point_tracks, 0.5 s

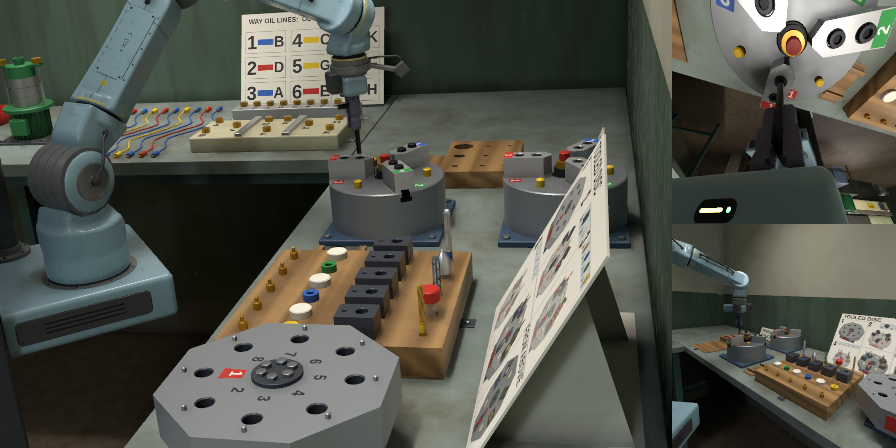R 33 -182 1720, 9 93 35, 32 31 -90, 7. Base. Camera 622, -9 -93 -35
0: (347.9, 54.4, 1.678)
1: (351.2, 119.6, 1.732)
2: (356.3, 122.8, 1.708)
base: (0.000, 0.000, 0.000)

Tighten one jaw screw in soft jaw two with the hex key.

0: (356.8, 42.2, 1.660)
1: (357.0, 110.2, 1.704)
2: (367.9, 110.0, 1.698)
